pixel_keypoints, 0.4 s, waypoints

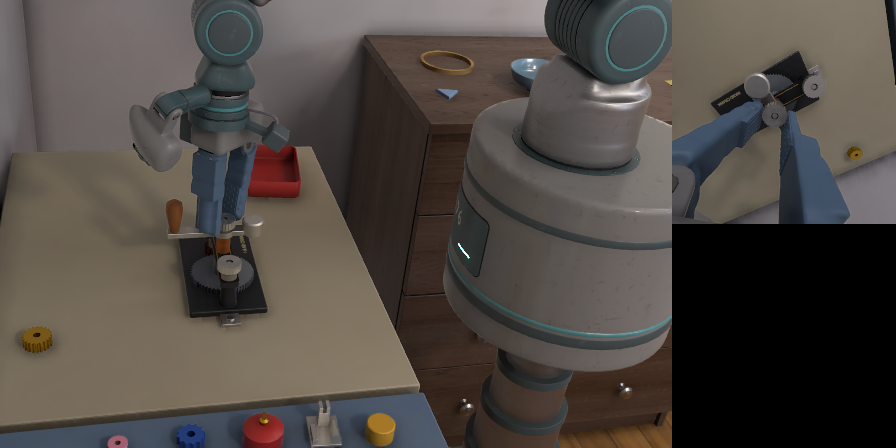R -154 -3 1041, -14 87 47, -52 34 -78, 27. Base. Camera 652, 10 -85 -52

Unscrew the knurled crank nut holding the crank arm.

R382362499383488495370506502 B500500500
